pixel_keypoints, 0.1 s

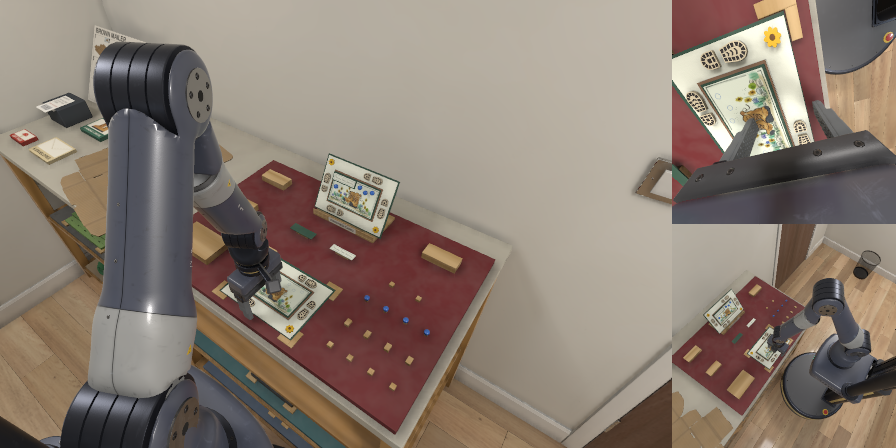R -164 170 876, 2 72 70, -59 57 -57, 81. Base. Camera 764, -1 -72 -69

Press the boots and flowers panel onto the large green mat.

R418561505442589506409637501 B500500500
